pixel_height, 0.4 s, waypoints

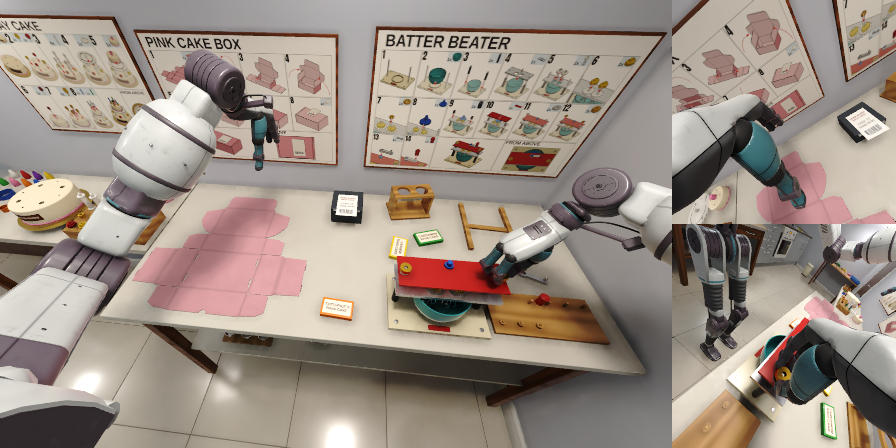R 414 553 351, 2 100 -1, -99 2 -14, 19, tips 21 37 153, 34 77 154, 8 78 154. L -199 400 665, 0 100 0, -12 0 -99, 119, tips 21 13 152, 30 -130 154, 6 -130 154. Base. Camera 748, 0 73 68, 100 0 0

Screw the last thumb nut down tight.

R502272196502514502502t500499500i500501500m500501500 L265149348500500500500 B500500500
